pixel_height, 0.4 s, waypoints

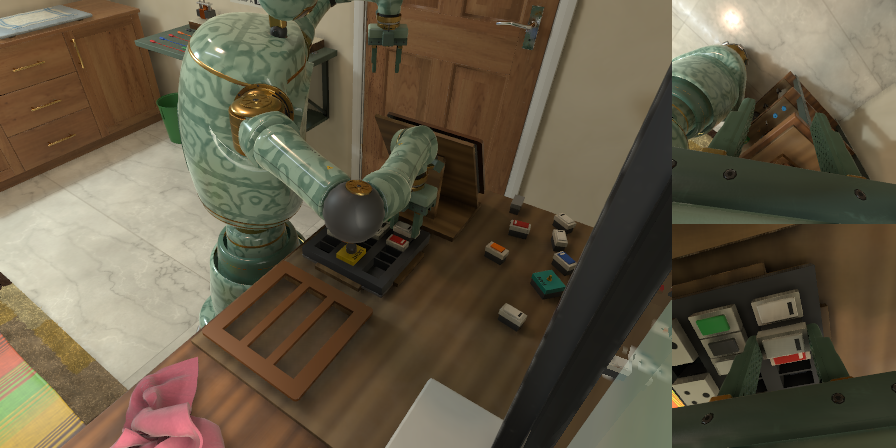R 151 660 784, 0 100 0, 80 0 -60, 45. L 145 498 1336, 0 100 0, 100 0 -4, 57. Base. Camera 740, -1 64 77, 100 1 0

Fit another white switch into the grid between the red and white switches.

R403230069500500500490 L385067241 B500500500
